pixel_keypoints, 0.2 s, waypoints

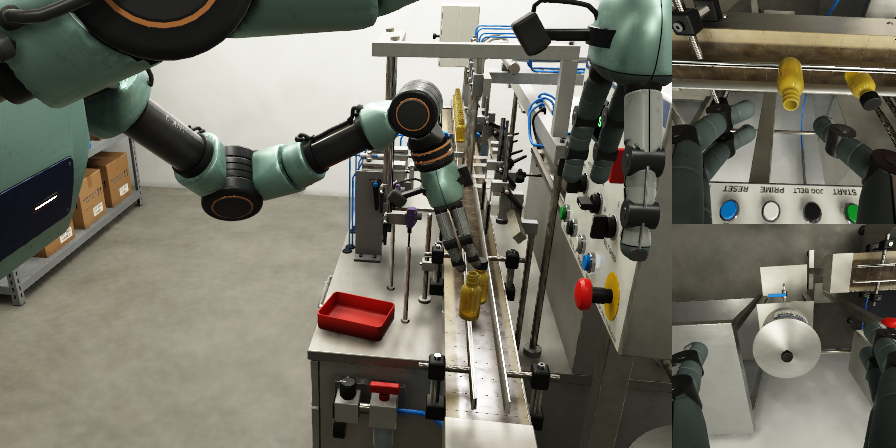R 205 -21 464, 0 92 40, 15 -39 91, 126, tips 0 -75 146, 12 74 147, -12 74 147. L 200 41 947, 37 88 31, 17 -39 90, 48, tips 0 34 145, 12 -32 147, -12 -32 147. Camera 759, 0 -92 -40

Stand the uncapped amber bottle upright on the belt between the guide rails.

R801209500797516500748412500 L610455515633541515635573512t500500500i500500500m500500500
